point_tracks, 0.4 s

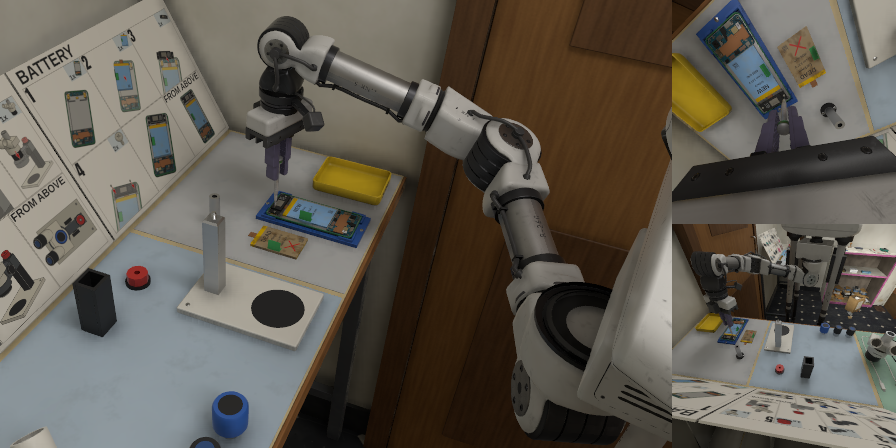R -100 -92 1111, -10 79 61, -60 44 -67, 14. Base. Camera 1577, 10 -79 -61
0: (279.6, 104.8, 1.039)
1: (282.7, 164.6, 1.123)
2: (269.5, 172.3, 1.100)
base: (0.000, 0.000, 0.000)

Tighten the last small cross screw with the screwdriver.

0: (279.1, 107.9, 1.042)
1: (280.8, 169.5, 1.120)
2: (270.7, 172.5, 1.110)
